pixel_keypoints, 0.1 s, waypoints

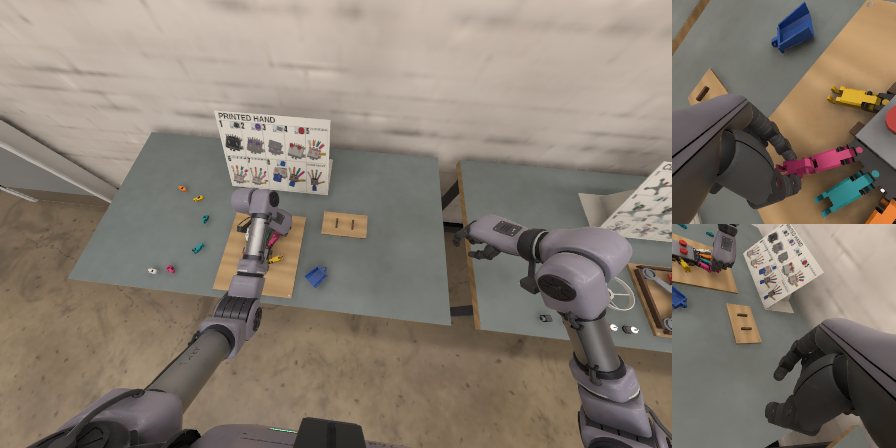R 329 60 566, 0 39 92, -62 -72 31, 13, tips 15 27 124, 22 66 125, 5 44 74, -11 40 66, -27 38 59. L -218 27 857, -25 22 94, -91 -38 -16, 5, tips 15 -31 124, 21 -57 126, 5 -45 63, -12 -43 56, -28 -40 51. Base. Camera 843, 0 -39 -92

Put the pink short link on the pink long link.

R659508500634543498622525502t500500500i500500500m500500499r500500500l500500500 L444500505441509505445511503t503485496i499513495m500500500r500500500l500500501 B499500500
